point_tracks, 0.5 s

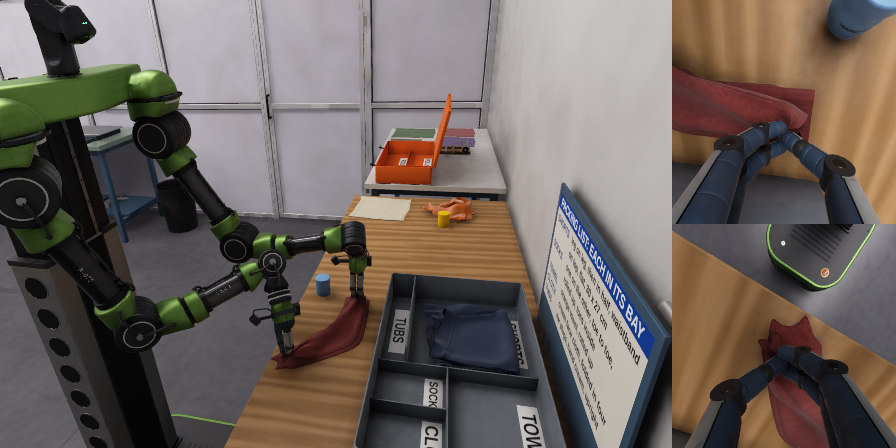R -133 336 1177, 4 90 44, -37 -39 84, 0, tips 0 -5 145, 12 2 147, -12 4 147. L 73 222 1398, 3 93 36, 22 -36 91, 0, tips 0 5 146, 12 -6 147, -12 -3 147. Base. Camera 849, -5 -90 -42
0: (281.6, 311.0, 1.125)
1: (286.9, 349.2, 1.169)
2: (284.8, 344.5, 1.185)
3: (0.000, -0.005, 0.145)
4: (0.012, 0.002, 0.147)
5: (-0.012, 0.004, 0.147)
10: (357.2, 258.2, 1.355)
11: (358.3, 290.3, 1.408)
12: (357.2, 293.4, 1.389)
13: (0.000, 0.005, 0.146)
14: (0.012, -0.006, 0.147)
15: (-0.012, -0.003, 0.147)
base: (0.000, 0.000, 0.000)

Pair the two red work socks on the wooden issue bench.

0: (281.3, 311.4, 1.123)
1: (286.6, 349.7, 1.167)
2: (284.5, 345.0, 1.184)
3: (0.000, 0.019, 0.130)
4: (0.012, -0.019, 0.135)
5: (-0.012, -0.017, 0.136)
10: (357.2, 258.4, 1.355)
11: (358.3, 290.5, 1.407)
12: (357.2, 293.6, 1.389)
13: (0.000, -0.022, 0.129)
14: (0.012, 0.014, 0.136)
15: (-0.012, 0.017, 0.136)
